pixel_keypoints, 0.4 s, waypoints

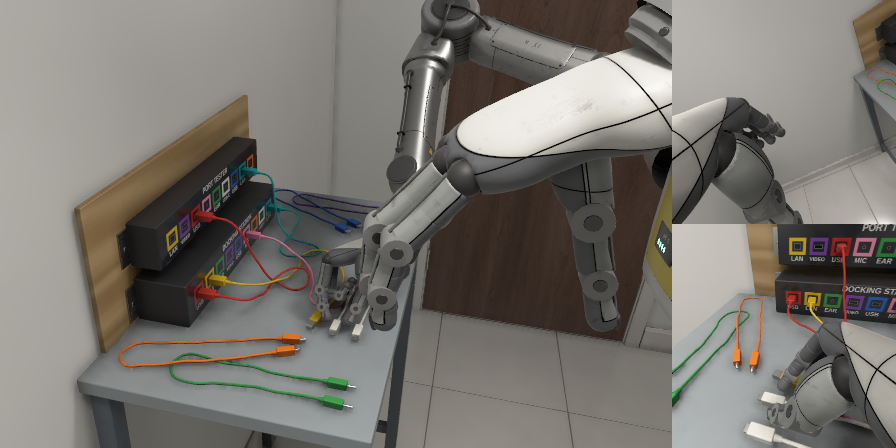R 2 145 947, -19 97 -11, -96 -16 24, 8, tips 16 33 134, 16 67 136, 7 47 81, -11 44 71. L 91 41 342, -3 89 46, 100 7 -6, 104, tips 9 10 133, 25 -112 135, 6 -113 135, -11 -113 131. Base. Camera 585, 4 -89 -46

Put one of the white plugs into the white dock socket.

R513532501507643501493639500t500500500i500501500m500500500r500500501 L692296500 B500500500
